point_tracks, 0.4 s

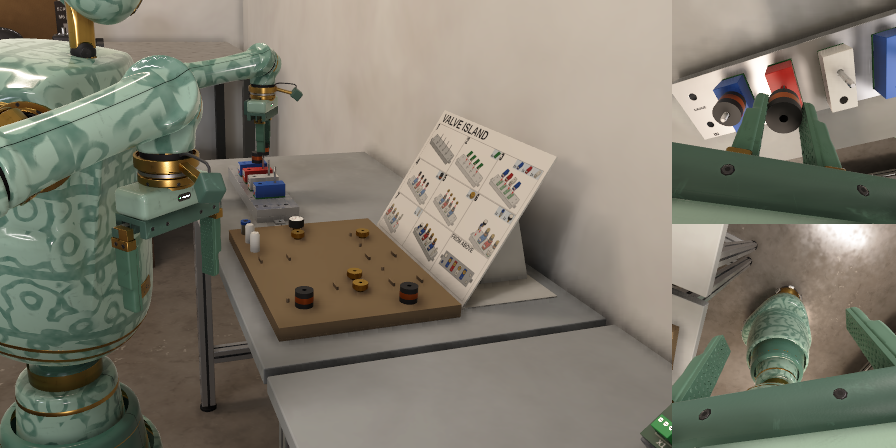R -186 66 798, -3 94 34, -55 27 -79, 110. L -185 -199 1764, -3 94 34, -21 33 -92, 30. Base. Camera 520, 3 -94 -34
0: (166.9, 179.8, 0.757)
1: (212.1, 262.3, 0.850)
2: (128.2, 300.4, 0.747)
10: (261.9, 97.3, 1.724)
11: (259.3, 146.9, 1.741)
12: (265.2, 142.5, 1.787)
base: (0.000, 0.000, 0.000)

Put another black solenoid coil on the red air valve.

0: (166.8, 179.8, 0.757)
1: (212.0, 262.3, 0.849)
2: (128.1, 300.4, 0.747)
10: (261.6, 101.8, 1.727)
11: (260.9, 149.9, 1.758)
12: (263.3, 148.1, 1.777)
